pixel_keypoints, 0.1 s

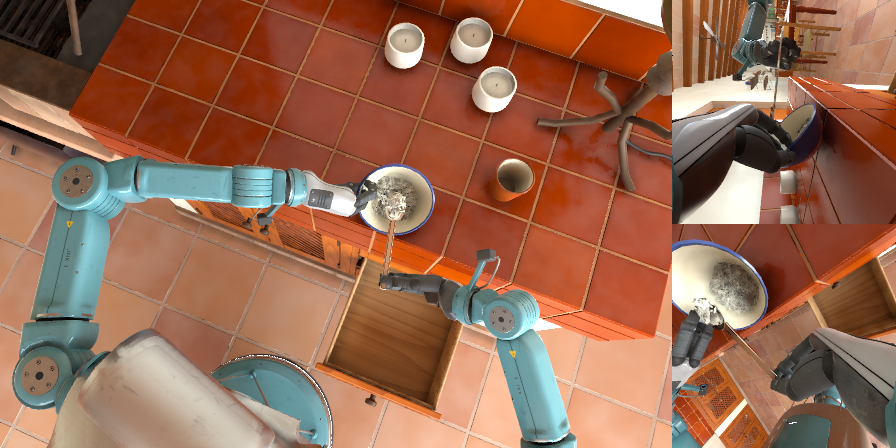R 93 100 899, -98 -16 10, 9 5 99, 0, tips 15 37 124, 20 51 126, 5 50 125. L 47 -68 952, 54 -32 78, -82 -43 39, 0, tips 16 -42 123, 23 -55 124, 2 -56 124. Camera 1857, -1 -26 -97

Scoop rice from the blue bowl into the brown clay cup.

R617598499550581499550580499t500517493i500488495m500495498 L489473500519442500528448500t506471485i496519490m503515491
